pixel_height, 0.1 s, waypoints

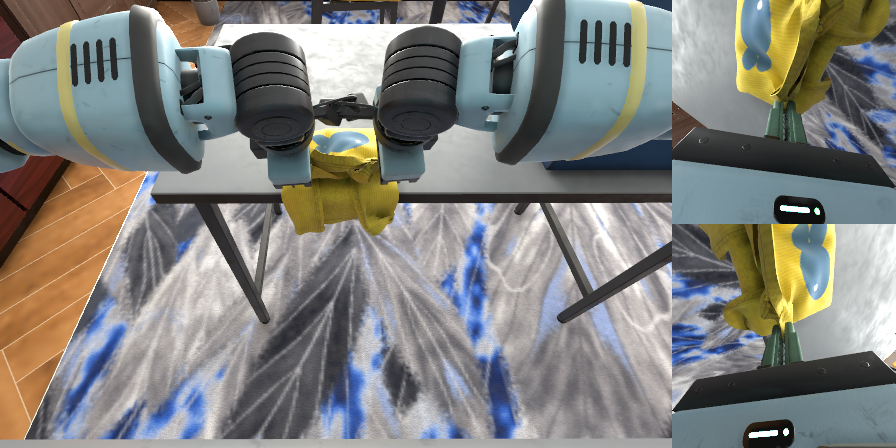R 76 350 369, 0 88 47, -8 -47 88, 5. L -58 353 364, 0 88 47, 7 47 -88, 4. Base. Head 0 54. Camera 414, 0 81 58, 100 0 0

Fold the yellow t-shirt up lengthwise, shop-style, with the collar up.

R385160064499500500498 L297163062499500500498 B500500500 E500499
